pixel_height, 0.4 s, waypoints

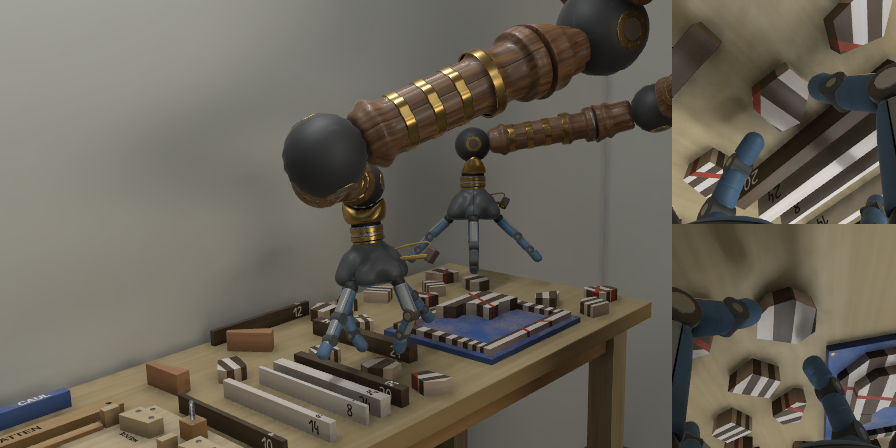R 304 533 1978, -2 99 -17, -14 -17 -98, 60, tips 0 -40 178, 146 0 157, 0 40 178, -146 0 157. L 57 528 1455, 8 98 -16, 74 -17 -66, 63, tips 0 41 179, 146 0 157, 0 -41 179, -144 0 160. Base. Camera 590, -1 21 98, 100 4 0

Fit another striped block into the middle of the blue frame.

R473273036500500501488t500507500i500500500m500493500r500500500 L379342062500500500501t500500500i500500500m500499500r496500496 B500500500
